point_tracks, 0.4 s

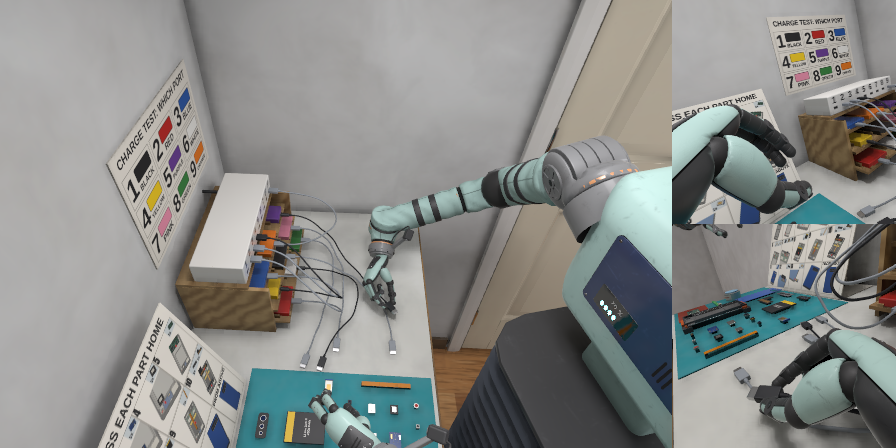R 123 187 994, 43 90 -10, -84 36 -41, 4, tips 13 27 105, 13 51 106, 5 37 57. L 2 282 660, -17 -1 99, 84 52 15, 26, tips 13 -20 104, 18 -58 105, 4 -58 105. Base. Camera 875, 0 -70 -71
0: (364.6, 256.1, 1.005)
1: (390.8, 299.7, 0.999)
2: (382.8, 304.1, 0.989)
3: (0.013, 0.027, 0.105)
4: (0.013, 0.051, 0.106)
5: (0.005, 0.037, 0.057)
10: (352.2, 442.2, 0.542)
11: (348.5, 408.7, 0.663)
12: (324.1, 395.5, 0.657)
13: (0.013, -0.020, 0.104)
14: (0.018, -0.058, 0.105)
15: (0.004, -0.058, 0.105)
base: (0.000, 0.000, 0.000)

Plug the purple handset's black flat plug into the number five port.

0: (365.1, 253.0, 0.998)
1: (390.6, 297.4, 0.990)
2: (383.8, 301.1, 0.982)
3: (0.013, 0.034, 0.103)
4: (0.013, 0.044, 0.104)
10: (352.3, 442.2, 0.542)
11: (348.7, 408.8, 0.663)
12: (324.0, 395.5, 0.657)
14: (0.018, -0.059, 0.105)
